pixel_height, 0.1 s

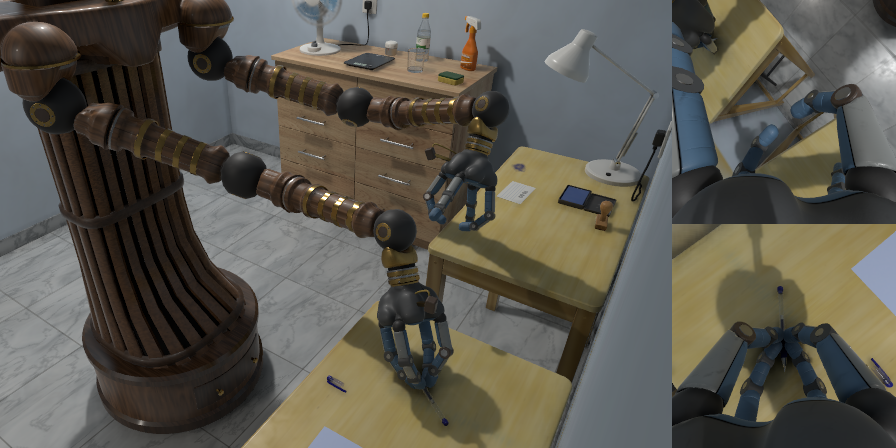R 164 773 674, 17 79 -59, -84 43 33, 8, tips 0 -13 177, 12 0 176, 2 14 178, -15 -3 177. L 272 665 1032, -30 85 -44, -83 0 56, 32, tips 0 26 163, 143 0 160, 0 -26 163, -146 0 157. Camera 794, 0 54 84, 100 0 0

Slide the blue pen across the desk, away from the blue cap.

R421378021500500500492t500501500i498500499m498495497r505502498 L450226129500500500501t500500500i504500496m500500500r499500500
